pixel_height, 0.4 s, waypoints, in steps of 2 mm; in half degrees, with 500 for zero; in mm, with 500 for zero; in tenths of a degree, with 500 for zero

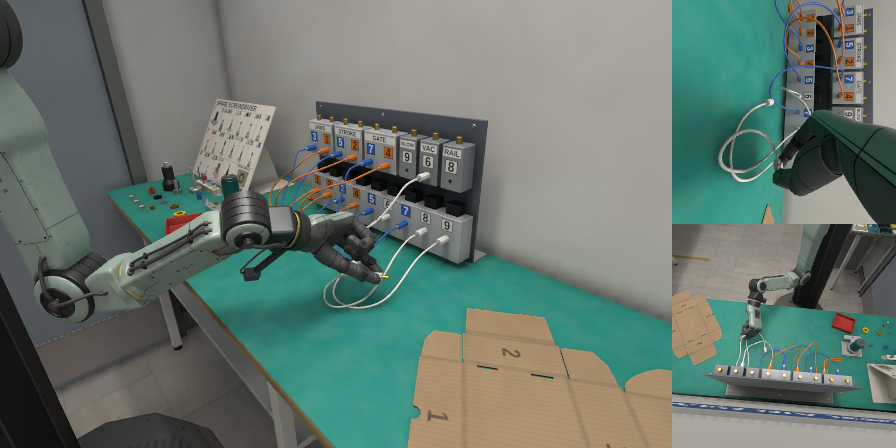R 47 384 632, 75 64 -16, 27 -8 96, 0, tips 18 43 149, 21 70 151, 8 53 79, -14 50 71. Base. Camera 1194, -2 41 91, 100 5 0

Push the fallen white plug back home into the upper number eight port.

R378243439497467500500t502518494i502483494m500501497r500502496
